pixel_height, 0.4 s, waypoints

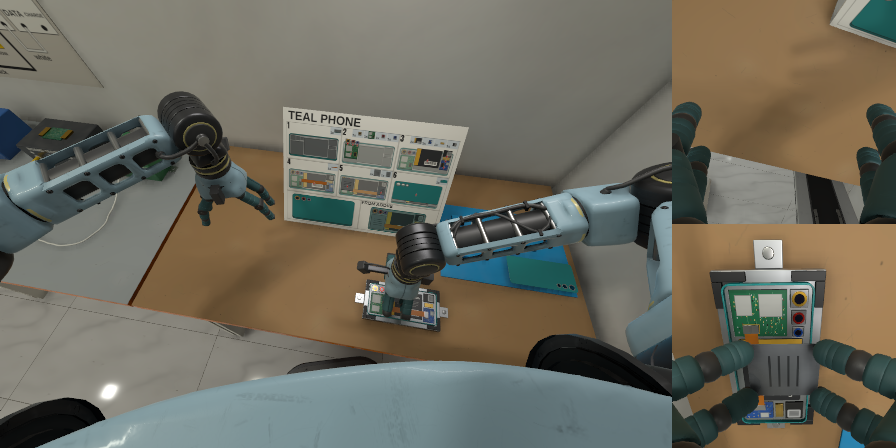R 131 608 186, 0 100 0, 17 0 99, 34, tips 19 -25 110, 19 25 110, -19 25 110, -19 -25 110. L -206 477 319, 0 100 0, 99 0 11, 112, tips 19 66 131, 19 -66 131, -19 -66 131, -19 66 131. Base. Camera 666, 0 86 51, 100 0 0

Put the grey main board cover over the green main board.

R377302020499500500485t500503499i500496498m500493497r500505498 L238210189499500500500 B500500500
